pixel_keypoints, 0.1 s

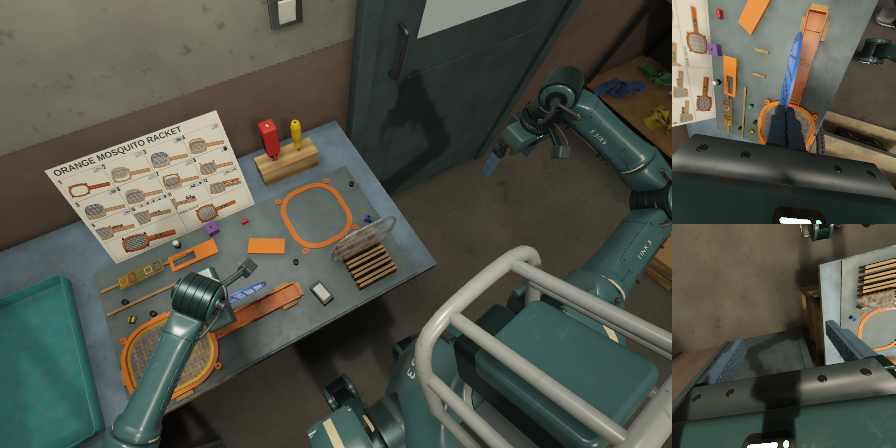R 395 -146 836, -3 46 89, -87 42 -25, 110. L -240 159 754, -14 24 96, 45 88 -15, 2. Base. Camera 989, 3 -46 -89

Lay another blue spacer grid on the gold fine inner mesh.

R696350500 L347637487362635492359625489 B500500500
